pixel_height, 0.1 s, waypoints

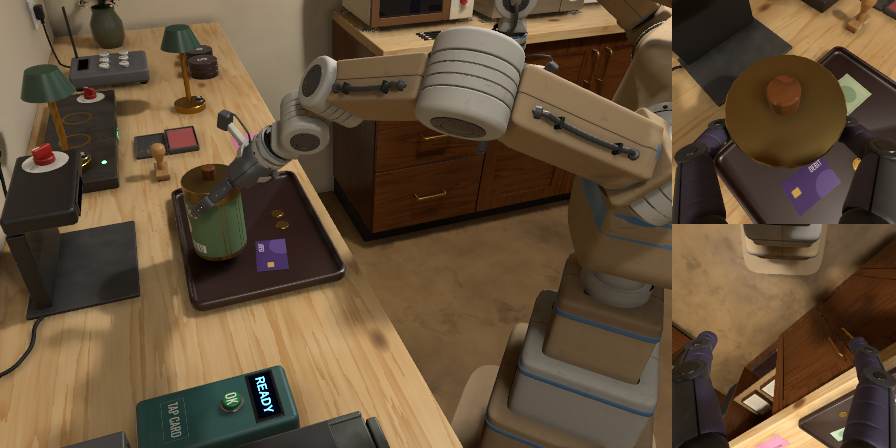R 283 450 918, 0 100 0, -44 0 -90, 126, tips 0 -74 146, 0 74 147. L -197 486 755, -66 69 30, 41 -1 91, 77, tips 0 49 146, 0 -44 147. Camera 622, 0 58 81, 100 0 0

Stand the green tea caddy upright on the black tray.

R490129172500500500500 L214195134500500500485t500467495i500548485
